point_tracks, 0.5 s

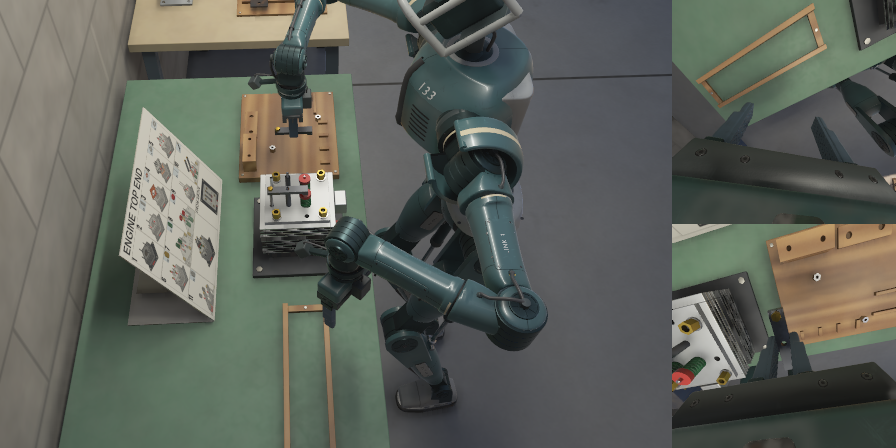R -102 -228 1728, -1 61 79, -6 -79 61, 17. L 17 153 1369, -1 61 79, 61 -62 49, 82. Base. Camera 1382, 1 -62 -79
0: (290.5, 89.8, 1.633)
1: (292.7, 133.3, 1.717)
2: (292.3, 122.3, 1.739)
10: (345.3, 268.1, 1.274)
11: (360.0, 285.9, 1.394)
12: (327.5, 322.1, 1.344)
base: (0.000, 0.000, 0.000)

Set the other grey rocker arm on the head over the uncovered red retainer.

0: (284.8, 113.1, 1.519)
1: (287.2, 157.7, 1.604)
2: (286.9, 147.6, 1.623)
10: (345.2, 268.3, 1.274)
11: (360.0, 286.0, 1.394)
12: (327.4, 322.2, 1.345)
